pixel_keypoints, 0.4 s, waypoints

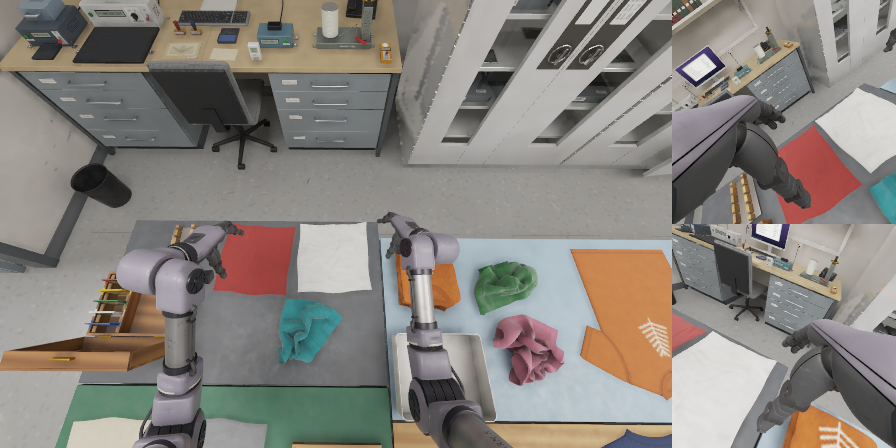R 157 43 824, -34 41 84, -9 -91 41, 96, tips 15 -12 123, 26 105 124, 5 106 125, -11 40 66, -27 37 60. L -275 74 675, 13 43 89, -15 90 -41, 96, tips 15 12 123, 26 -105 124, 5 -106 125, -11 -40 66, -27 -38 59. Base. Camera 1772, 0 -41 -91

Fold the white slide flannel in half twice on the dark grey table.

R567497515548544516543497511t500507501i499493501m500492500r500499501l500500500 L376512539396567538407513528t500488501i499513501m500509500r500500500l500500500 B500500500
